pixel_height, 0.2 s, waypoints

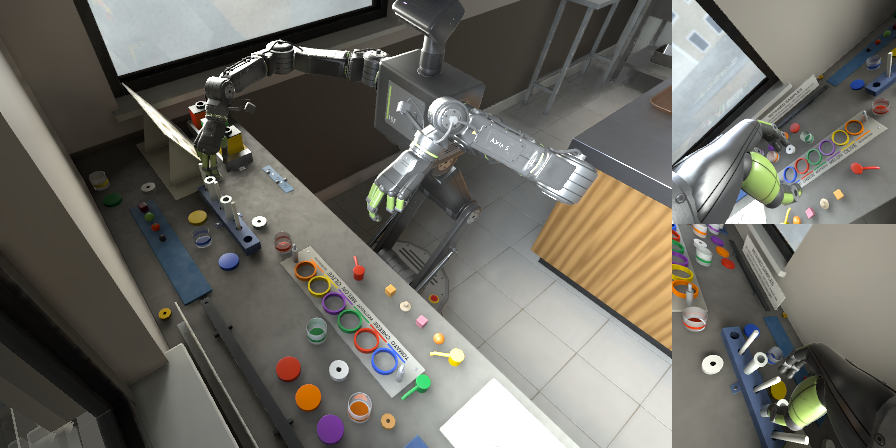R -346 779 965, -1 100 1, -30 0 -95, 47, tips 15 15 124, 23 78 125, 6 78 125, -10 40 66, -21 39 59. L 120 614 628, 1 100 0, 83 -1 55, 58, tips 15 -11 124, 24 -83 125, 7 -83 125, -10 -40 66, -22 -39 60. Base. Camera 962, 0 73 68, 100 -1 0

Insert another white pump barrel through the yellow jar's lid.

R221177178500493500501t499500500m500500500r500500499l500500500 L389206347500500500501t500499500i500500500m500501500r500500500l500500500 B500500500
